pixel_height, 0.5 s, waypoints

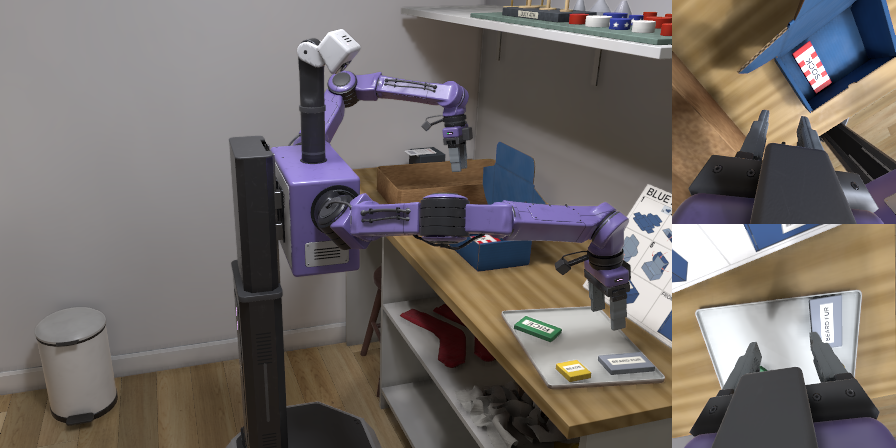R 571 694 1231, 18 98 3, 15 0 -99, 71. L 368 568 1916, 13 98 -15, -50 -6 -86, 42. Base. Camera 778, 0 37 93, 100 1 0

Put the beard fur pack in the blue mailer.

R632335073500501500500 L458165210500499501500 B500500500
